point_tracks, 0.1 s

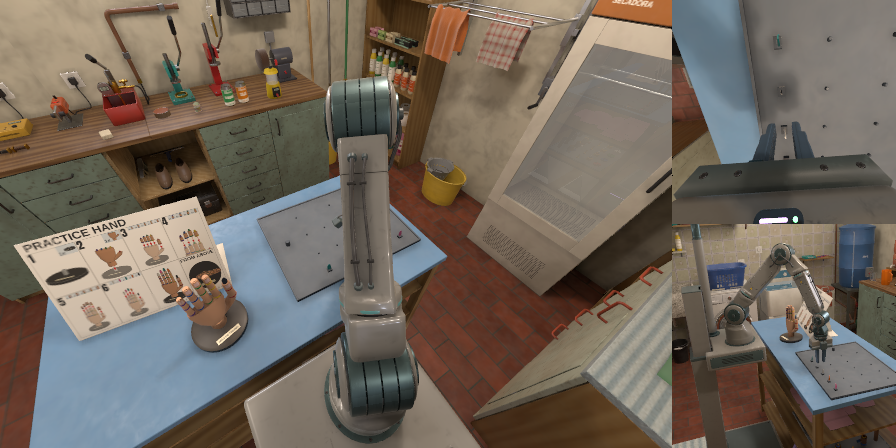R 82 66 888, 0 68 73, -51 -63 58, 22. Base. Camera 776, 0 -68 -74
0: (362.3, 217.7, 0.800)
1: (363.1, 246.9, 0.875)
2: (356.0, 238.4, 0.900)
base: (0.000, 0.000, 0.000)

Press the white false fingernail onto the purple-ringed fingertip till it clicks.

0: (369.1, 217.7, 0.817)
1: (369.6, 246.2, 0.893)
2: (362.6, 237.8, 0.918)
